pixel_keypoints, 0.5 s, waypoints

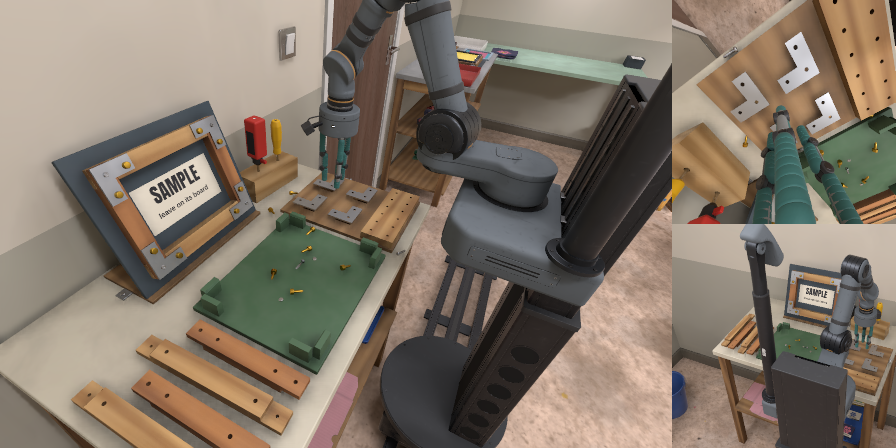R -4 -129 986, -7 79 61, 96 23 -18, 41. Base. Camera 582, 7 -78 -62

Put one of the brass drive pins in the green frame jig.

R516351614502404600522406614 B500500500
